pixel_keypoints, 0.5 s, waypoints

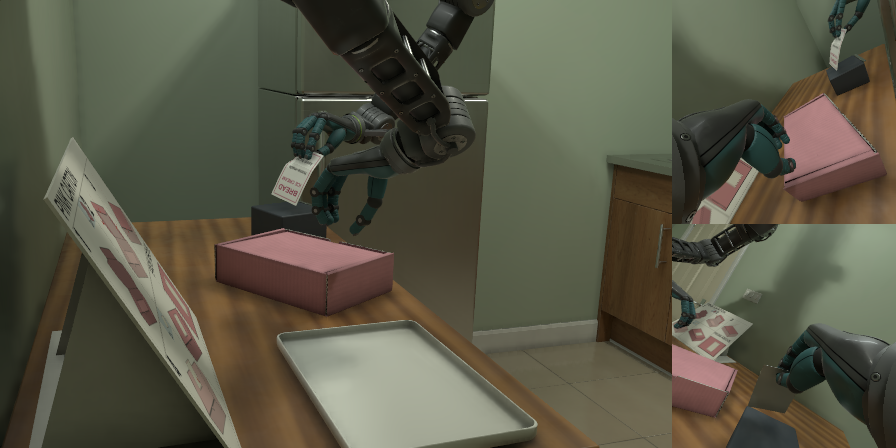R -53 -136 1386, -48 77 -42, -52 -63 -57, 0, tips 15 42 123, 21 51 125, 5 55 124, -12 56 120. L 13 -5 1039, -26 89 37, 80 41 -43, 25, tips 15 -27 124, 21 -67 125, 4 -67 125, -12 -68 121. Base. Camera 365, 2 -97 -23

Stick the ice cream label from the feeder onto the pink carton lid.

R497339419472413411467403410t503519492i499485493m500494497r500499500 L530382499519502500497486499t500500500i500500500m500500500r500500500 B500500500
